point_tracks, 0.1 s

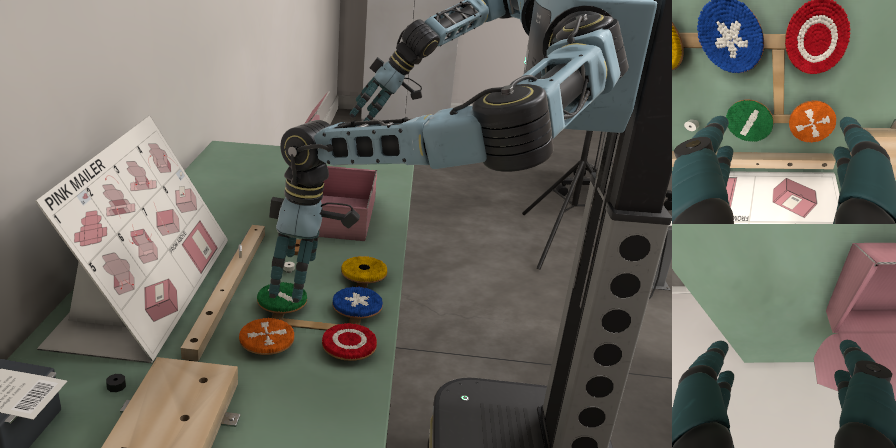R 68 -285 1694, -60 68 42, -14 43 -89, 112, tips 19 -66 131, 19 66 131, -19 66 131, -19 -66 131. L -69 77 1119, -14 88 45, -13 43 -89, 112, tips 18 66 131, 19 -66 131, -19 -66 131, -19 66 131. Base. Camera 1432, 3 -90 -44
0: (392.8, 71.1, 1.644)
1: (364.8, 101.4, 1.753)
2: (359.4, 116.2, 1.636)
3: (0.019, -0.066, 0.131)
4: (0.019, 0.066, 0.131)
5: (-0.019, 0.066, 0.131)
6: (-0.019, -0.066, 0.131)
10: (301.1, 204.3, 1.066)
11: (284.7, 290.7, 1.061)
12: (300.0, 251.1, 1.178)
13: (0.018, 0.066, 0.131)
14: (0.019, -0.066, 0.131)
15: (-0.019, -0.066, 0.131)
16: (-0.019, 0.066, 0.131)
base: (0.000, 0.000, 0.000)

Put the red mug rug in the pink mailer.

0: (392.7, 71.2, 1.645)
1: (364.7, 101.5, 1.754)
2: (359.3, 116.2, 1.637)
3: (0.019, -0.067, 0.131)
5: (-0.019, 0.067, 0.131)
6: (-0.019, -0.065, 0.131)
10: (322.1, 209.6, 1.048)
11: (306.6, 297.7, 1.043)
12: (319.9, 256.9, 1.160)
13: (0.018, 0.063, 0.132)
14: (0.019, -0.061, 0.132)
15: (-0.019, -0.062, 0.132)
16: (-0.019, 0.062, 0.133)
